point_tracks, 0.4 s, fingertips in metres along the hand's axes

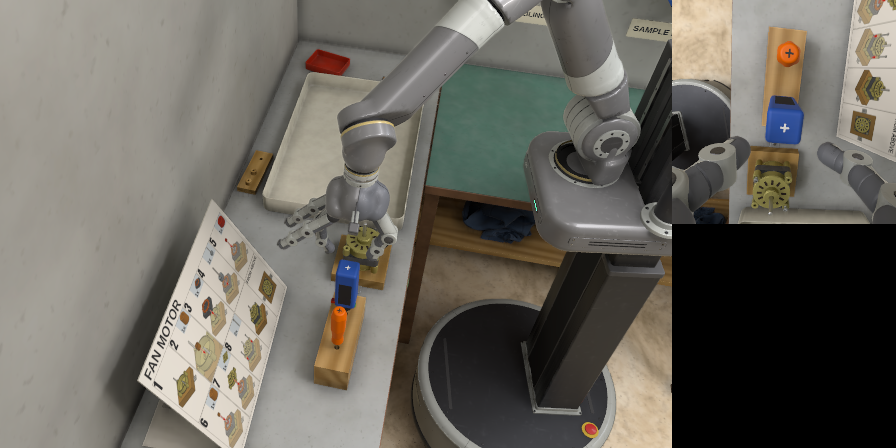R 29 45 1286, -8 72 69, -98 -17 6, 60, tips 0 -43 176, 30 125 157, 0 41 178, -30 124 157. Camera 1255, 3 -67 -74
0: (356.2, 199.9, 1.203)
1: (370.8, 250.0, 1.283)
2: (329.4, 243.0, 1.288)
3 thumb: (0.000, -0.043, 0.176)
4 index: (0.030, 0.125, 0.157)
5 middle: (0.000, 0.041, 0.178)
6 ring: (-0.030, 0.124, 0.157)

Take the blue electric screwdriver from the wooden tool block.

0: (354.7, 207.4, 1.203)
1: (368.7, 257.5, 1.283)
2: (327.6, 249.1, 1.290)
